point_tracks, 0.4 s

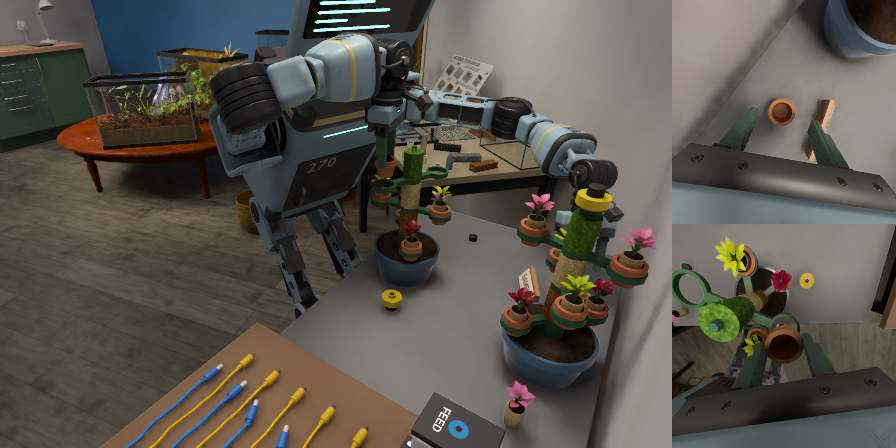R 110 -147 909, 3 87 50, -42 46 -78, 48. L 564 95 950, -5 98 18, -98 -8 16, 69. Base. Camera 1373, -2 -86 -50
0: (386.6, 102.4, 0.848)
1: (389.3, 152.1, 0.935)
2: (379.5, 162.3, 0.882)
10: (585.4, 212.9, 0.928)
11: (556.8, 261.9, 0.958)
12: (597.9, 265.4, 0.943)
base: (0.000, 0.000, 0.000)

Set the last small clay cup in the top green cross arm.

0: (386.5, 103.4, 0.849)
1: (389.1, 152.9, 0.935)
2: (379.5, 163.0, 0.884)
10: (584.5, 215.3, 0.932)
11: (556.4, 264.2, 0.961)
12: (597.4, 267.6, 0.947)
